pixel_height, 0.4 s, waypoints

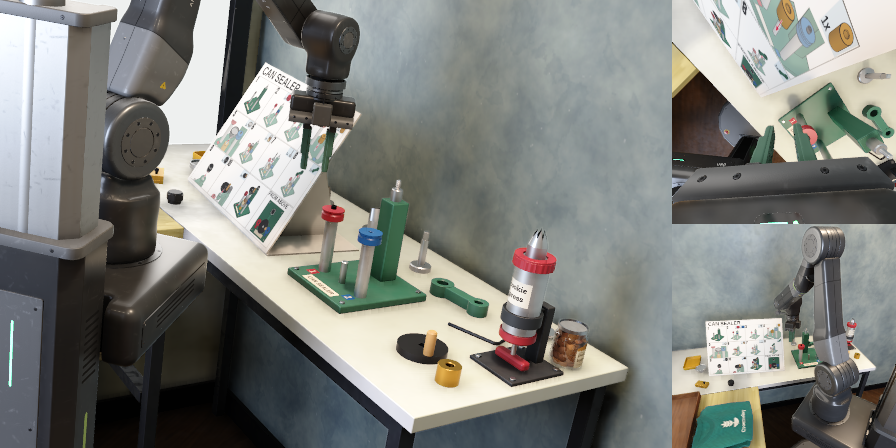R 27 448 1609, 0 100 0, 100 0 2, 26. Base. Camera 642, 5 33 94, 99 -14 0

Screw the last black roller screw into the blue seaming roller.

R281156177499399500500 B500501500
